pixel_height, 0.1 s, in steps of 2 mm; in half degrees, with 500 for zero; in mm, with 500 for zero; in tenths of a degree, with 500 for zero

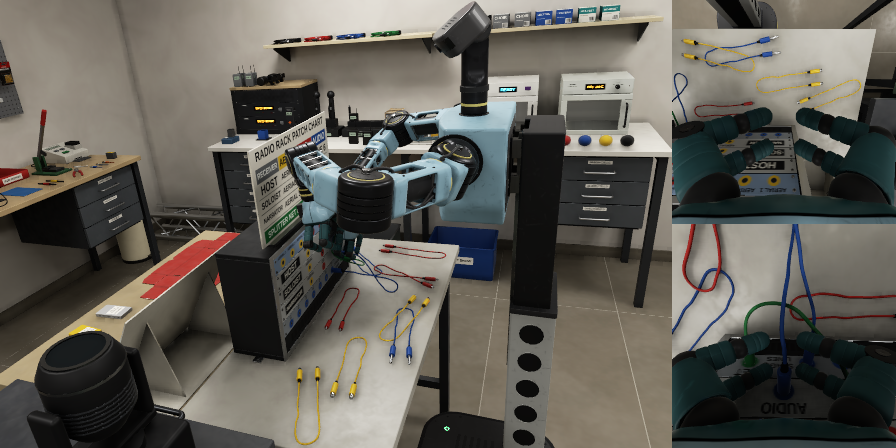R -17 706 1412, -4 100 2, -31 0 -95, 23, tips 19 -20 109, 19 19 109, -19 19 109, -19 -19 109. L -54 500 1047, 19 98 -7, -36 0 -93, 20, tips 19 18 109, 19 -18 109, -19 -18 109, -19 18 109. Base. Camera 1607, -3 38 92, 100 8 0

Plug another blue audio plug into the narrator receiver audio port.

R349257452500500500498t500501500i500501500m500499500r500501500 L330250553500500500501t500501500i500499500m500499500r500501500 B500500500
